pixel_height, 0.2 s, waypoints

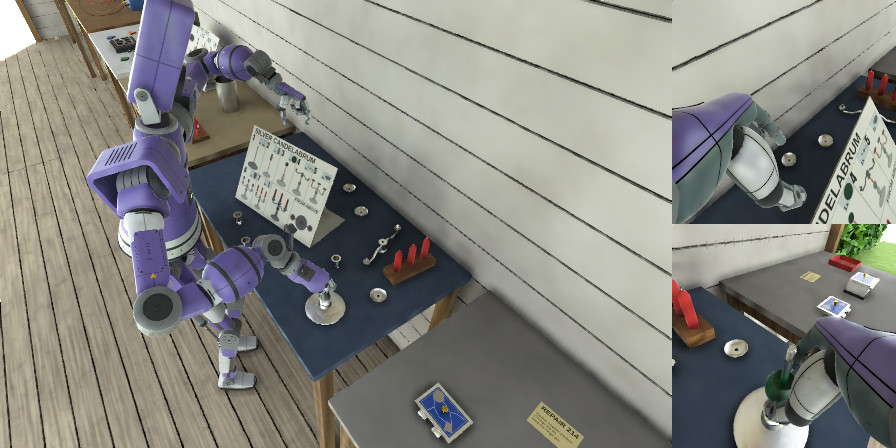R -40 912 694, 22 92 34, 82 1 -57, 22, tips 15 20 124, 15 69 125, 7 45 63, -10 43 56. L -142 703 1237, 7 94 -33, -99 1 -17, 37, tips 15 -11 124, 15 -82 125, 6 -44 74, -10 -40 66. Base. Camera 1035, -1 70 72, 100 1 0

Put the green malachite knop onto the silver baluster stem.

R324283123500500500502t500498500i500500500m500500500r500500500 L296121332t500500500i500500500m500500500r500499499 B500500500
